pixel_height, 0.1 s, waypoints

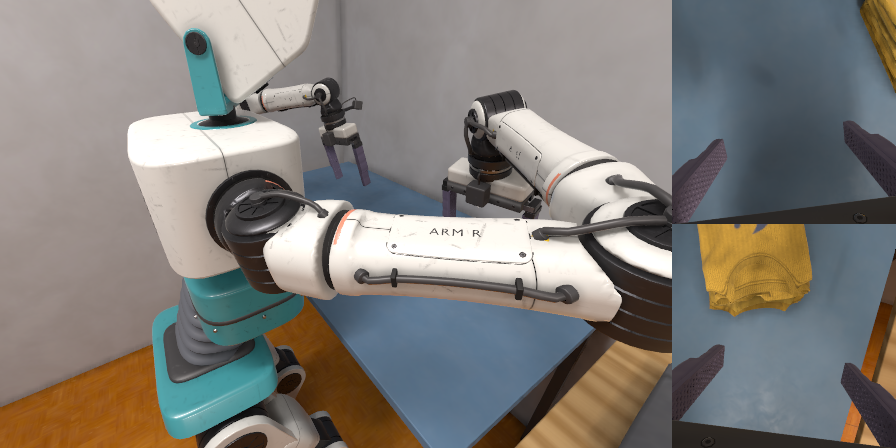R 278 342 505, 18 97 17, 65 1 -76, 128. L 36 345 890, 26 97 2, 58 -14 -80, 128. Base. Camera 555, -2 50 87, 100 4 0

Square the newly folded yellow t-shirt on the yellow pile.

R479247219496506505500 L351177209501499499501 B500500500
